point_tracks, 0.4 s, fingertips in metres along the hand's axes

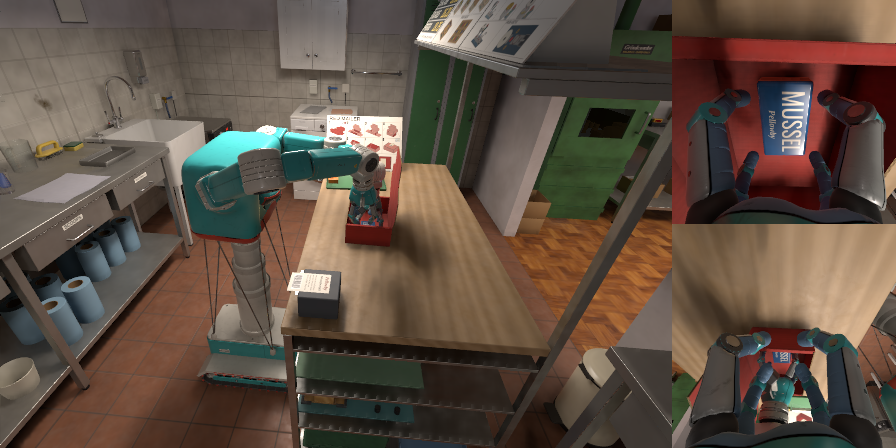R 88 -24 1027, 8 70 71, -63 -52 58, 43, tips 0 -28 124, 28 0 123, 0 28 123, -28 0 123. L 126 0 1244, -2 86 52, -76 32 -56, 94, tips 0 54 123, 54 0 123, 0 -54 123, -54 0 123. Base. Camera 688, 3 -85 -52
0: (362.2, 185.8, 0.942)
1: (369.6, 220.4, 1.009)
2: (356.2, 210.5, 1.045)
3 thumb: (0.000, -0.028, 0.124)
4 index: (0.028, 0.000, 0.123)
5 middle: (0.000, 0.028, 0.123)
6 ring: (-0.028, 0.000, 0.123)
10: (370.0, 195.0, 1.182)
11: (356.8, 228.0, 1.212)
12: (377.9, 218.4, 1.276)
13 thumb: (0.000, 0.054, 0.123)
14 index: (0.054, 0.000, 0.123)
15 middle: (0.000, -0.054, 0.123)
16 ring: (-0.054, 0.000, 0.123)
base: (0.000, 0.000, 0.000)

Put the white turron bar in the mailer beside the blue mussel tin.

0: (362.0, 185.7, 0.942)
1: (369.5, 220.3, 1.009)
2: (356.1, 210.4, 1.045)
4 index: (0.029, 0.000, 0.123)
5 middle: (0.000, 0.028, 0.124)
6 ring: (-0.028, 0.000, 0.124)
10: (370.3, 172.6, 1.173)
11: (357.0, 206.4, 1.203)
12: (378.2, 197.9, 1.267)
15 middle: (0.000, -0.053, 0.123)
